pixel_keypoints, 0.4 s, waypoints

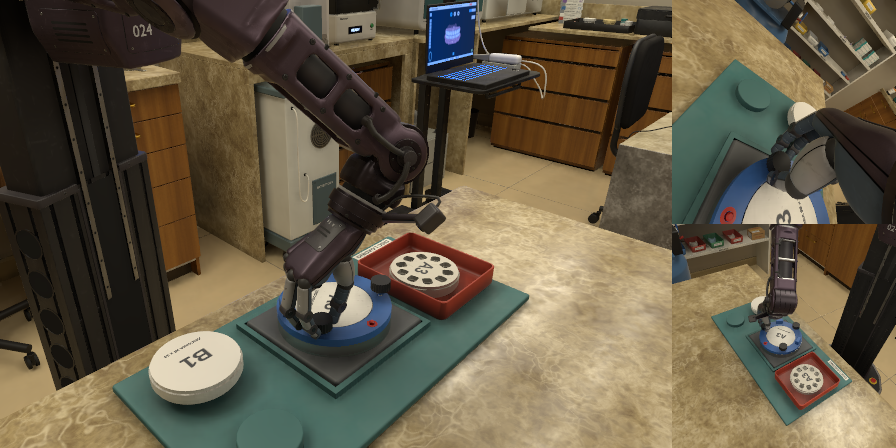R -16 108 593, 0 89 46, -84 25 -47, 16, tips 11 24 104, 21 52 105, 4 53 105, -9 36 47, -19 35 43. Base. Camera 427, 0 -89 -45

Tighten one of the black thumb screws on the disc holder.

R484500498501635500470653496t500497500i500504500m501504500r500500500l500500500 B500500500
